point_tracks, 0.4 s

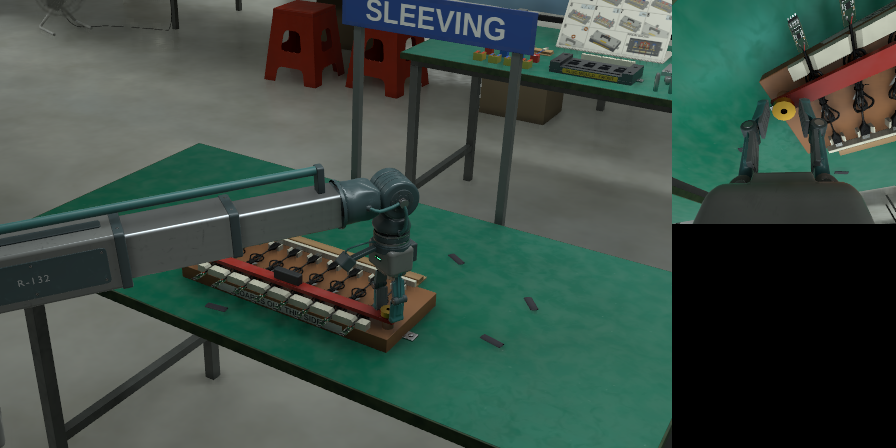R 95 151 1554, -1 89 45, -52 -39 76, 38. Base. Camera 903, 1 -89 -45
0: (389.9, 248.1, 1.500)
1: (396.6, 314.0, 1.532)
2: (378.3, 299.1, 1.576)
base: (0.000, 0.000, 0.000)

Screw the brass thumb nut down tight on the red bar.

0: (390.3, 248.7, 1.501)
1: (400.2, 313.0, 1.537)
2: (375.2, 301.1, 1.572)
